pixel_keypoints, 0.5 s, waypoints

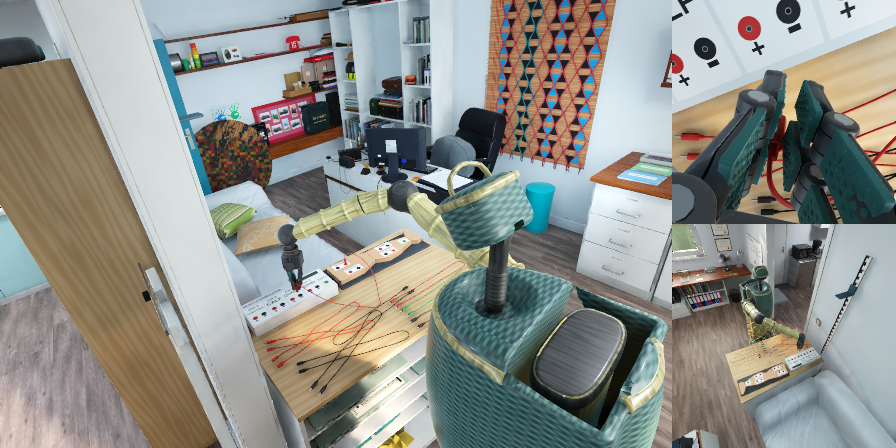R -166 253 1608, 11 91 40, 99 -5 -15, 11. Base. Camera 1954, -13 -87 -48

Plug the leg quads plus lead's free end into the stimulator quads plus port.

R454549539453587527457589526 B500500500
